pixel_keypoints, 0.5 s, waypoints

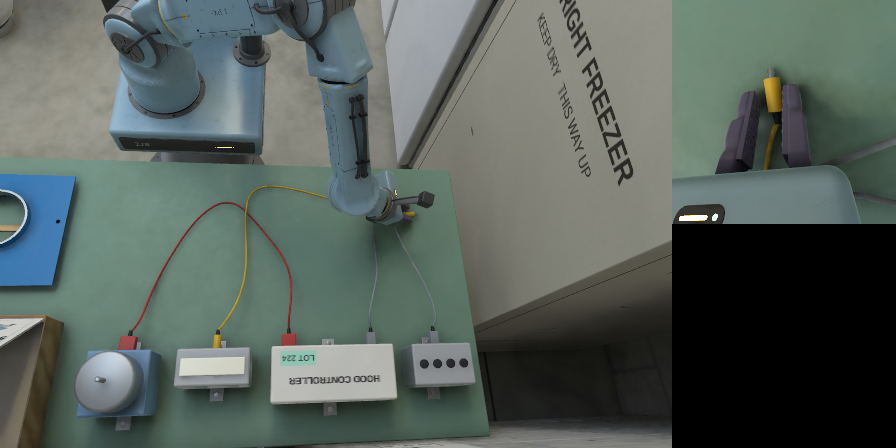R 150 -15 942, 62 23 75, 12 92 -38, 20. Camera 1653, 12 -39 -91

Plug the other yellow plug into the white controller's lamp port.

R537465500568481496569494504
